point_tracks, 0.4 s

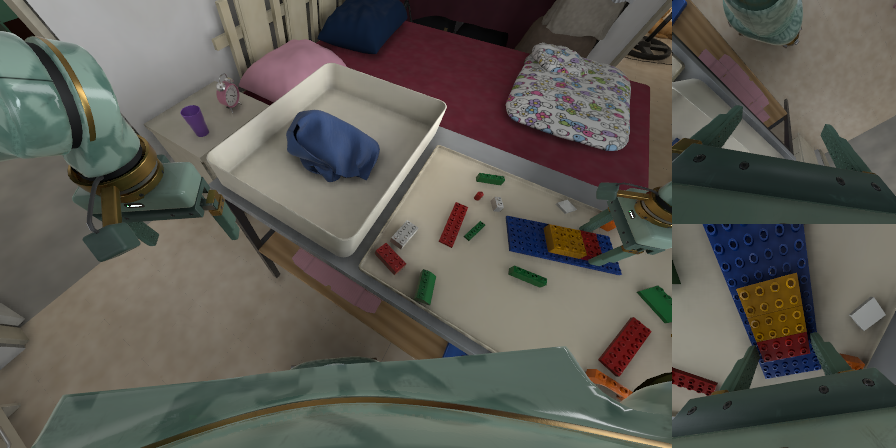R 560 43 528, 0 51 86, 26 -83 50, 73. L -213 14 358, 0 51 86, -100 7 -4, 110. Base. Camera 511, 0 -51 -86
0: (654.5, 212.2, 0.426)
1: (598.2, 261.9, 0.505)
2: (586.9, 224.9, 0.551)
10: (132.0, 178.3, 0.255)
11: (145.2, 235.8, 0.356)
12: (235.2, 229.4, 0.361)
base: (0.000, 0.000, 0.000)

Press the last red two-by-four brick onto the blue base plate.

0: (653.1, 211.6, 0.427)
1: (597.2, 261.3, 0.507)
2: (586.1, 224.5, 0.552)
10: (132.1, 178.4, 0.255)
11: (145.2, 235.9, 0.356)
12: (235.2, 229.4, 0.361)
